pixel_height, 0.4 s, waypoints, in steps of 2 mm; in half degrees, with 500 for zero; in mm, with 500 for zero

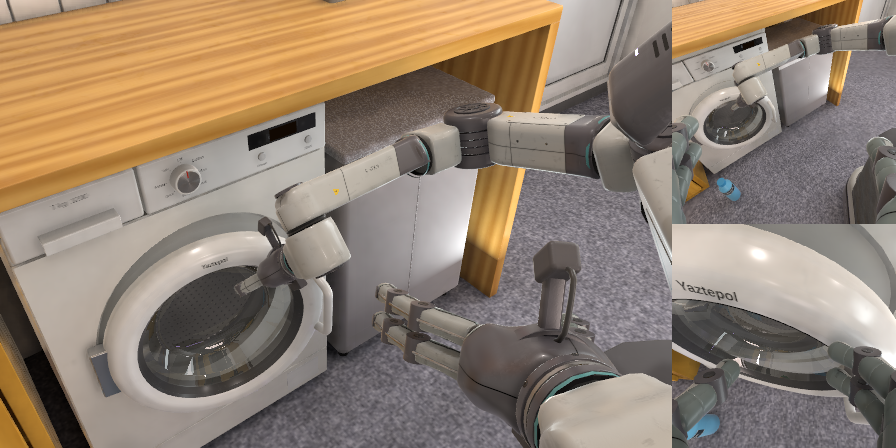R -137 732 786, -48 71 52, 71 -4 70, 68, tips 0 -44 145, 12 42 147, -12 42 147. L 113 344 320, -8 49 87, 99 14 1, 126, tips 0 75 145, 12 -74 147, -12 -74 147. Camera 1342, 0 62 79, 100 0 0

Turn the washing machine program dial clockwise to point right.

R249256304509505503499t500500500i500500500m500500500 L479318499500500500500
